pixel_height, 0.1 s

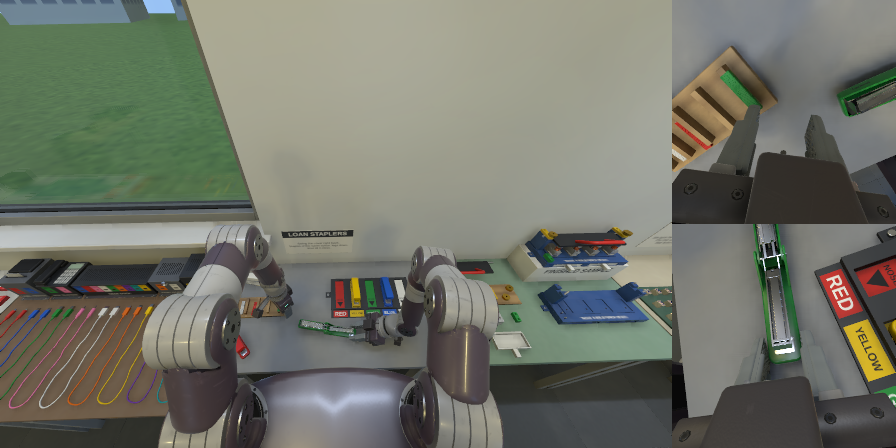R 68 875 309, -72 69 11, 14 -1 99, 33. L -197 823 375, 0 100 1, 71 0 -70, 48. Base. Camera 893, 0 70 71, 100 0 0

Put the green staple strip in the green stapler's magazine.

R353331018500500500467 L280304071500455500479 B500500500
